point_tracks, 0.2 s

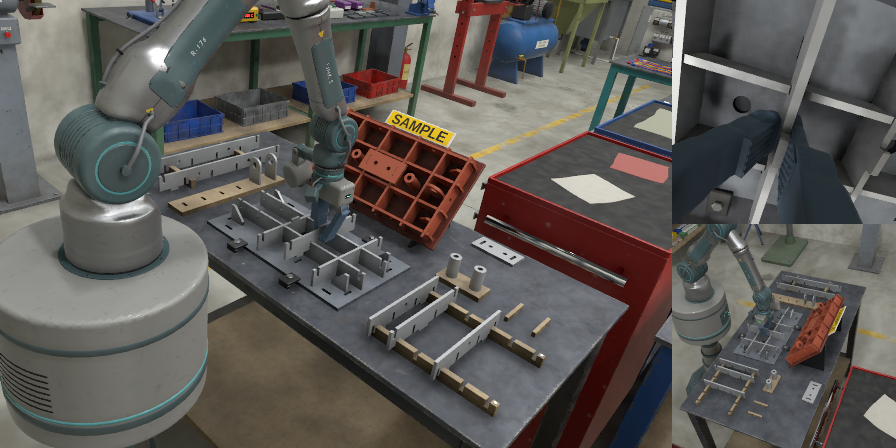R -34 27 1281, -12 87 48, -73 -41 55, 6. Base. Camera 692, 12 -87 -49
0: (325.7, 186.5, 1.223)
1: (323.9, 237.6, 1.274)
2: (315.6, 232.8, 1.288)
base: (0.000, 0.000, 0.000)

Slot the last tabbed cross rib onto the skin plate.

0: (325.3, 189.5, 1.227)
1: (322.7, 239.9, 1.279)
2: (316.2, 236.1, 1.290)
